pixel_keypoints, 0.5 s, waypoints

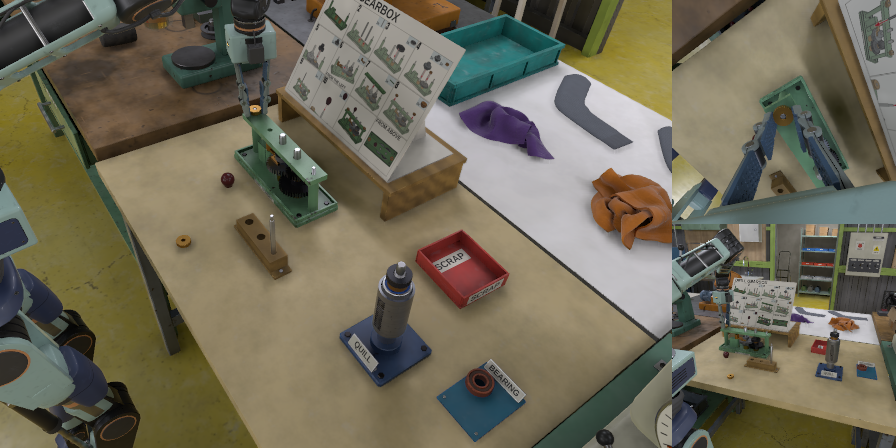R -185 -271 1218, -5 71 71, 94 -20 27, 27. Base. Camera 826, 5 -70 -71

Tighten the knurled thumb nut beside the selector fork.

R416249500407324498430317504
